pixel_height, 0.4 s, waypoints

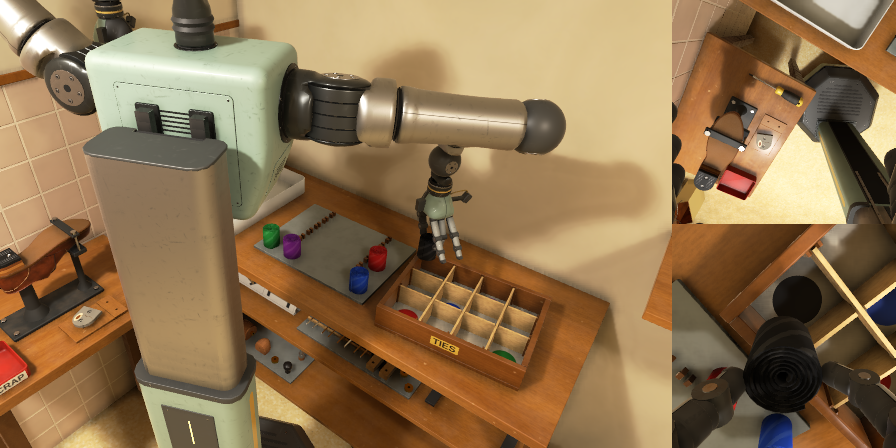R 278 789 1058, 0 100 2, 37 2 -93, 46, tips 0 -33 145, 23 104 128, 0 31 147, -23 101 130. L -511 444 1218, 0 100 0, 98 0 -22, 126, tips 0 76 145, 23 -74 147, 0 -74 147, -23 -74 147. Base. Camera 951, 2 58 81, 100 -4 0

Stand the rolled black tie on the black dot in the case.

R437245143500502500485t500508499i500500500m500487497r500504495 L123078507500500500500 B500500500
